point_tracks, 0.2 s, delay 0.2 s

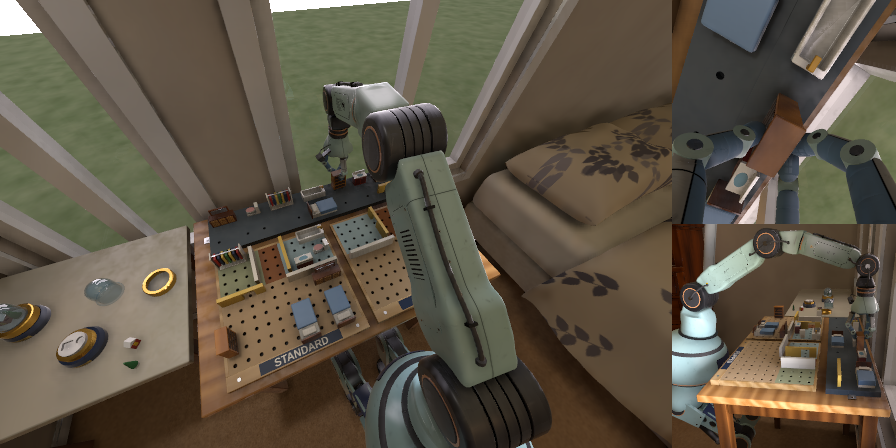R 7 -186 805, 0 60 80, -38 -74 55, 16, tips 0 -26 147, 8 8 142, -7 8 143. Base. Camera 602, 0 -60 -80
0: (337.1, 141.5, 0.709)
1: (338.9, 174.4, 0.795)
2: (334.9, 168.2, 0.815)
3: (0.000, -0.026, 0.147)
4: (0.008, 0.008, 0.142)
5: (-0.007, 0.008, 0.143)
base: (0.000, 0.000, 0.000)

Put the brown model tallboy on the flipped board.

0: (356.7, 137.0, 0.651)
1: (354.8, 171.9, 0.740)
2: (353.2, 167.9, 0.753)
3: (0.000, -0.003, 0.137)
4: (0.008, -0.007, 0.139)
5: (-0.005, -0.009, 0.138)
